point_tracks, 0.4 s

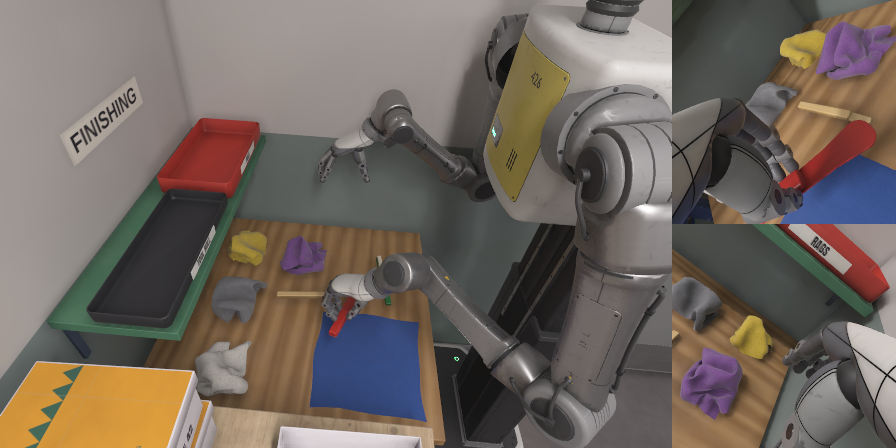R 25 -128 1075, -4 75 66, -100 -8 3, 104, tips 9 -10 133, 25 112 135, 7 113 135, -11 113 131. L 17 210 925, -15 80 59, 88 37 -28, 15, tips 16 -33 135, 25 -65 136, 7 -65 136, -11 -60 132. Base. Camera 885, 4 -75 -66
0: (346.5, 139.0, 0.995)
1: (366.1, 179.0, 1.073)
2: (322.0, 175.5, 1.077)
3: (0.009, -0.010, 0.133)
4: (0.025, 0.112, 0.135)
5: (0.007, 0.113, 0.135)
6: (-0.011, 0.113, 0.131)
10: (350.5, 274.5, 0.854)
11: (348.6, 313.5, 0.920)
12: (335.6, 307.2, 0.930)
13: (0.016, -0.033, 0.135)
14: (0.025, -0.065, 0.136)
15: (0.007, -0.065, 0.136)
16: (-0.011, -0.060, 0.132)
base: (0.000, 0.000, 0.000)

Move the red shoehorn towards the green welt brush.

0: (346.5, 139.0, 0.995)
1: (366.0, 179.0, 1.073)
2: (322.0, 175.5, 1.077)
10: (377.5, 304.0, 0.841)
11: (372.6, 340.7, 0.907)
12: (364.1, 338.6, 0.909)
13: (0.017, -0.047, 0.131)
14: (0.024, -0.057, 0.134)
15: (0.007, -0.060, 0.133)
16: (-0.011, -0.057, 0.131)
